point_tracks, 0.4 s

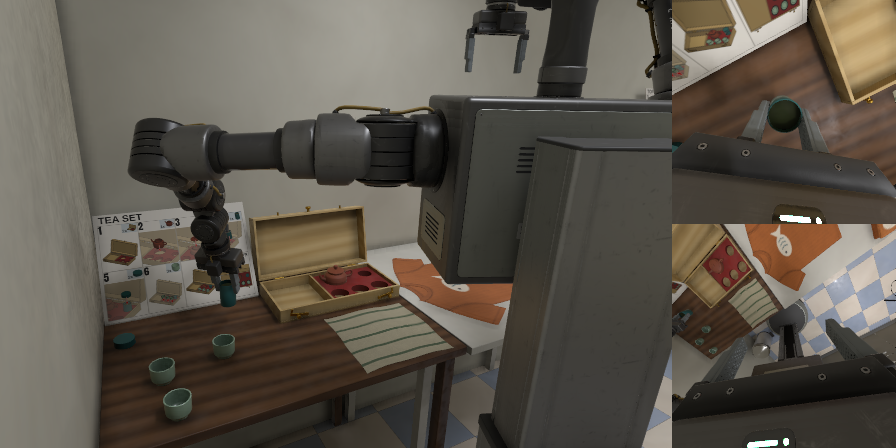R 376 -374 1012, -2 95 31, 100 0 7, 110. L -289 167 1124, 5 81 58, 97 9 -21, 40. Base. Camera 619, 2 -95 -31
0: (499.3, 11.2, 0.975)
1: (465.8, 65.9, 1.008)
2: (518.5, 67.3, 1.017)
10: (216.9, 250.8, 1.054)
11: (236.8, 287.3, 1.117)
12: (215.9, 284.5, 1.130)
base: (0.000, 0.000, 0.000)

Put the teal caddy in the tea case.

0: (499.3, 11.2, 0.975)
1: (465.8, 65.9, 1.007)
2: (518.5, 67.3, 1.017)
10: (257.5, 238.3, 1.113)
11: (272.8, 273.5, 1.177)
12: (255.7, 271.4, 1.188)
